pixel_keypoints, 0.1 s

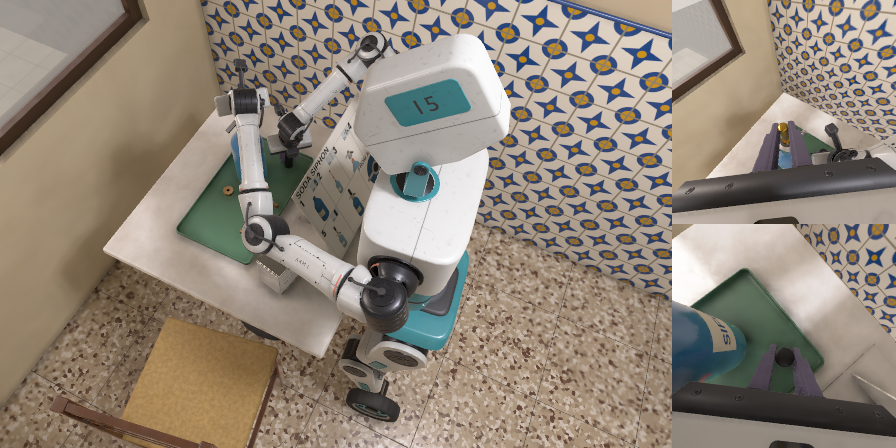R -157 -217 1687, -13 22 97, 96 -23 18, 28. L -264 -335 1403, -23 -24 94, 96 -24 17, 16. Base. Camera 1403, 4 -50 -87

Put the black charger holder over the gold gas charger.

R453380500448401501454399498 L406318501406316500400318502 B500500500
